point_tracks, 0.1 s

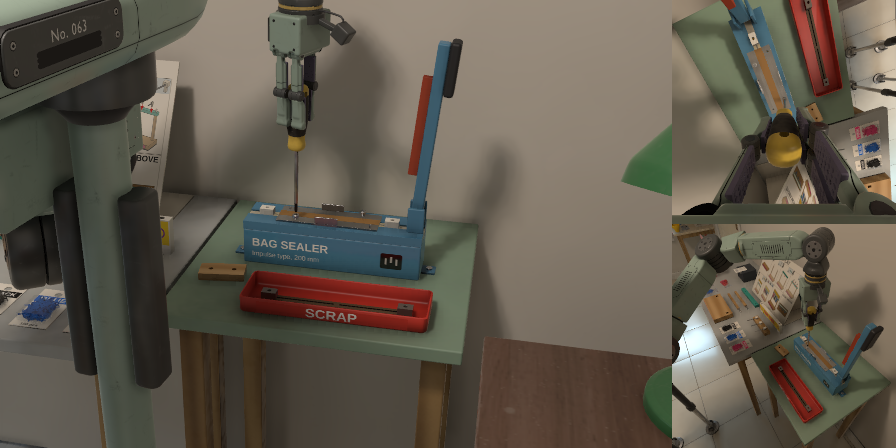R -54 -167 1308, -3 91 42, -52 34 -78, 30. Base. Camera 642, 3 -91 -41
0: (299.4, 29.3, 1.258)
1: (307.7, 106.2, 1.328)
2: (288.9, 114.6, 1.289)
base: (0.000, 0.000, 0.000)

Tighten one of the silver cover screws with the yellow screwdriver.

0: (299.6, 28.2, 1.260)
1: (298.9, 107.2, 1.319)
2: (298.0, 111.4, 1.300)
